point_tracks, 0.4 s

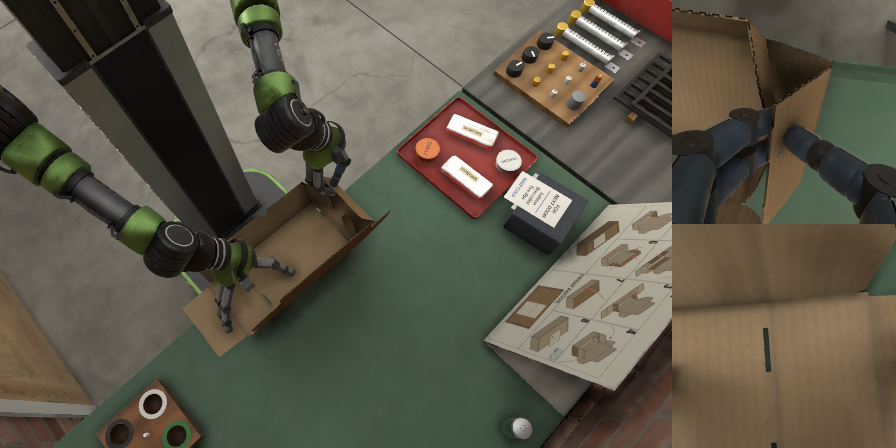R -159 153 1000, 33 68 66, -75 61 -26, 126, tips 0 -84 140, 12 84 141, -12 83 142. L -11 -82 1002, 10 55 83, 73 -60 32, 0, tips 0 8 143, 12 -6 145, -12 -8 147. Base. Camera 989, -4 -38 -92
0: (231.0, 260.6, 0.921)
1: (285.6, 274.6, 1.019)
2: (229.7, 320.6, 0.981)
3: (0.000, -0.084, 0.140)
4: (0.012, 0.084, 0.141)
5: (-0.012, 0.083, 0.142)
10: (323.0, 143.4, 0.903)
11: (333.3, 180.7, 1.005)
12: (326.2, 186.2, 0.999)
13: (0.000, 0.008, 0.143)
14: (0.012, -0.006, 0.145)
15: (-0.012, -0.008, 0.147)
base: (0.000, 0.000, 0.000)

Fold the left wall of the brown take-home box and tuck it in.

0: (230.9, 261.9, 0.927)
1: (285.2, 274.4, 1.026)
2: (230.5, 321.1, 0.989)
3: (0.000, -0.081, 0.142)
5: (-0.012, 0.066, 0.149)
10: (312.3, 156.0, 0.934)
11: (332.5, 189.7, 1.033)
12: (325.8, 195.8, 1.028)
13: (0.000, -0.001, 0.140)
14: (0.012, 0.005, 0.141)
15: (-0.012, 0.007, 0.139)
